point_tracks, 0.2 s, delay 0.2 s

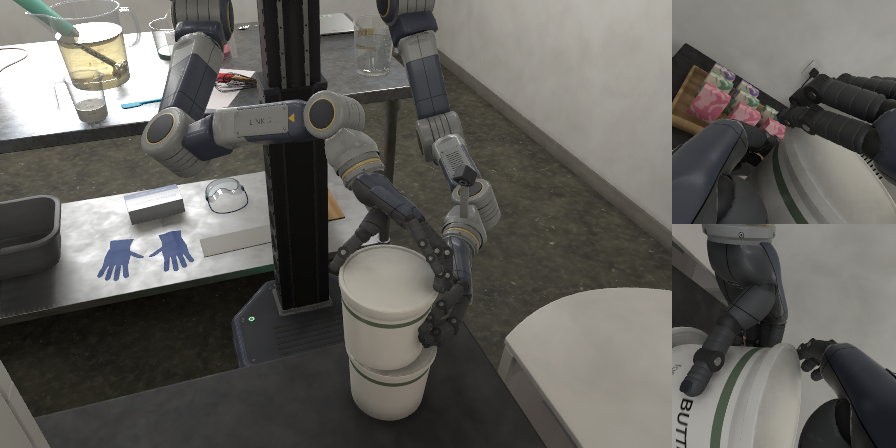R 69 73 740, -20 97 -12, 96 16 -23, 96, tips 13 -26 115, 21 121 115, 4 118 117, -13 115 117, -28 111 98. L 96 110 777, -88 43 -22, -44 -55 71, 96, tips 15 20 118, 21 -104 125, 4 -103 126, -12 -102 122, -28 -101 104. Camera 750, 0 -79 -61
0: (403.5, 190.9, 0.755)
1: (345.2, 269.9, 0.754)
2: (430.5, 286.3, 0.727)
3: (0.013, -0.026, 0.115)
4: (0.021, 0.121, 0.115)
5: (0.004, 0.118, 0.117)
6: (-0.013, 0.115, 0.117)
7: (-0.028, 0.111, 0.098)
10: (474.4, 263.3, 0.803)
11: (382.9, 276.0, 0.818)
12: (427.1, 329.9, 0.736)
13: (0.015, 0.020, 0.118)
14: (0.021, -0.104, 0.125)
15: (0.004, -0.103, 0.126)
16: (-0.012, -0.102, 0.122)
17: (-0.028, -0.101, 0.104)

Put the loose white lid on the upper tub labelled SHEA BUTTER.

0: (401.0, 192.3, 0.753)
1: (342.7, 271.5, 0.752)
2: (428.1, 287.9, 0.725)
3: (0.015, -0.023, 0.116)
4: (0.021, 0.111, 0.120)
5: (0.004, 0.116, 0.118)
6: (-0.013, 0.113, 0.118)
7: (-0.028, 0.109, 0.099)
10: (474.2, 263.5, 0.802)
11: (383.5, 277.2, 0.816)
12: (425.7, 328.8, 0.737)
13: (0.015, 0.012, 0.121)
14: (0.021, -0.096, 0.127)
15: (0.004, -0.101, 0.126)
